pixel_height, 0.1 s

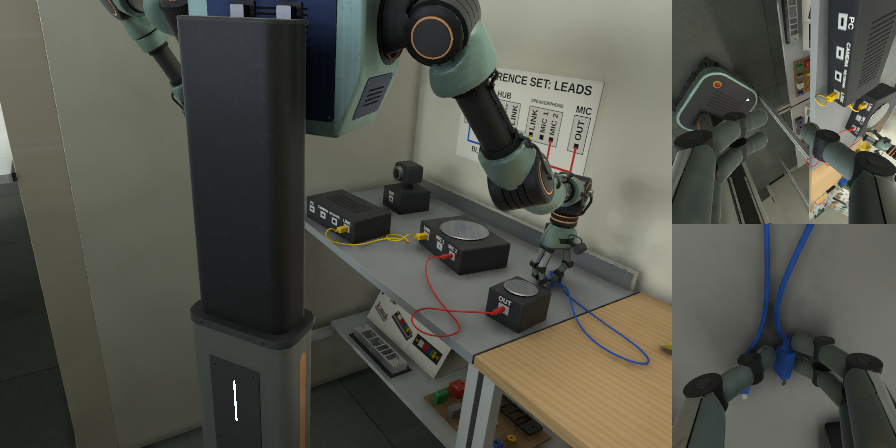R 544 591 1092, -3 100 0, -95 -3 -31, 13, tips 0 -16 145, 12 15 146, -12 14 146. L -232 430 1343, 57 81 -13, 81 -52 26, 30, tips 0 24 146, 12 -23 147, -12 -23 147. Base. Camera 608, 1 39 92, 100 -3 0

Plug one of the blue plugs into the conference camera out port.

R548279013500500500491t500505500i500496500m500496500 L247176178500500500501t500500500i500500500m500500500 B500500500
